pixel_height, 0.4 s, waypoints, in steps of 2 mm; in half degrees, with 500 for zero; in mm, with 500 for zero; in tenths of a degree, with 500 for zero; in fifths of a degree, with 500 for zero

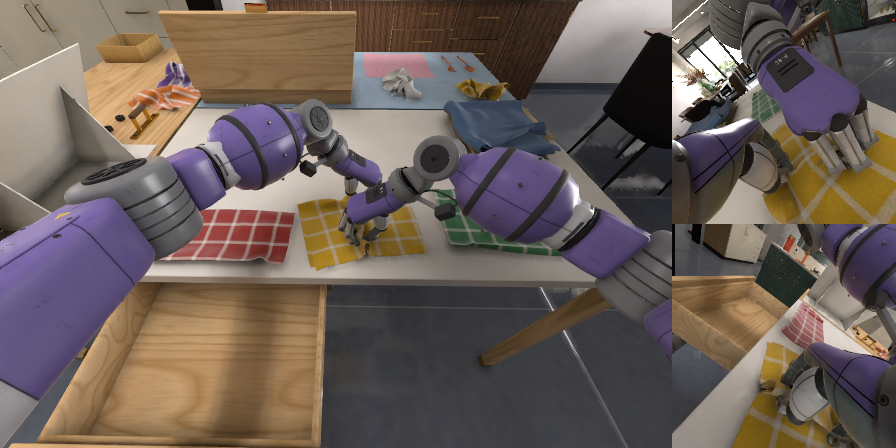R 56 438 325, -2 100 0, -100 -2 0, 4, tips 16 41 121, 21 59 123, 4 61 124, -13 61 122. L 59 432 420, 3 100 0, -100 3 0, 0, tips 15 -49 121, 21 -55 125, 4 -52 123, -13 -50 122. Base. Head 0 50. Camera 1252, 0 77 64, 100 0 0

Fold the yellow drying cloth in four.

R364239407500500500496t501508498i500493499m500497500r500497500 L361204410t503492497i499510496m500501499r500500500 E501499
